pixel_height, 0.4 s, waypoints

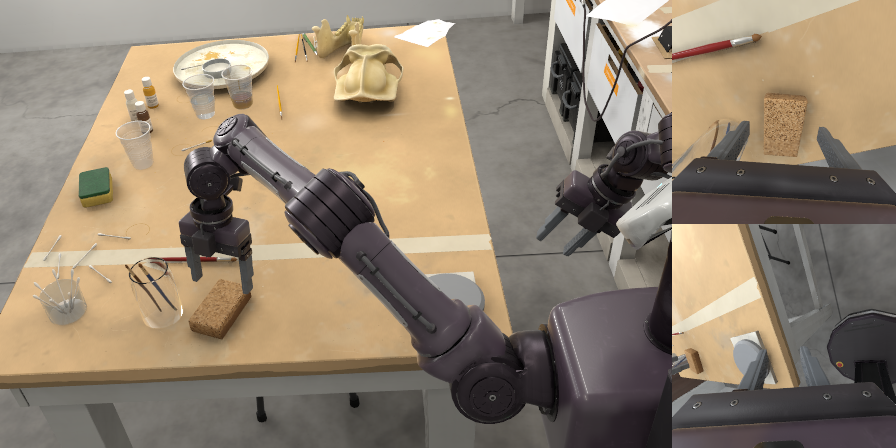R 296 838 935, -48 86 13, 83 50 -24, 42. L -274 876 931, -5 99 -13, 92 0 -39, 90. Camera 941, -5 64 77, 100 9 0

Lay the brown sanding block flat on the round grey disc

R555239102500500500500 L226296019500500500500
